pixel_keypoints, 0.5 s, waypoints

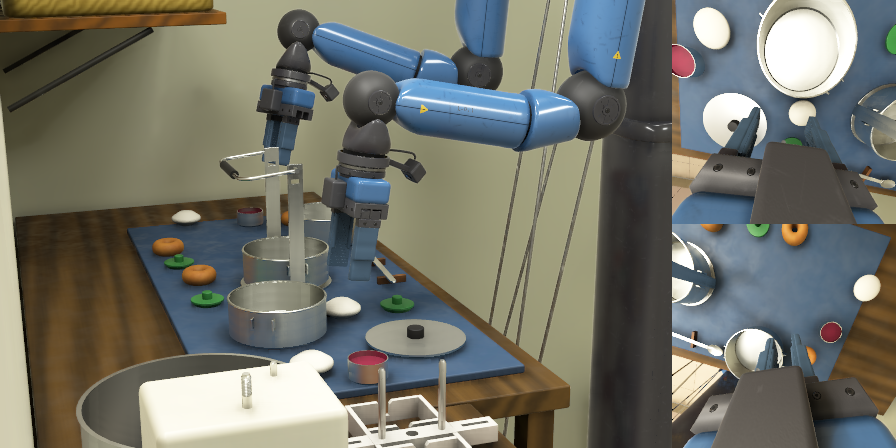R -105 -117 1879, -18 98 5, -70 -17 70, 22. L 17 54 1442, -13 97 19, -38 -22 90, 65. Base. Camera 523, -1 -97 -26

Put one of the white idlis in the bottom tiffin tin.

R446304519442405521427400521 L522453533497567532521592534 B500500500
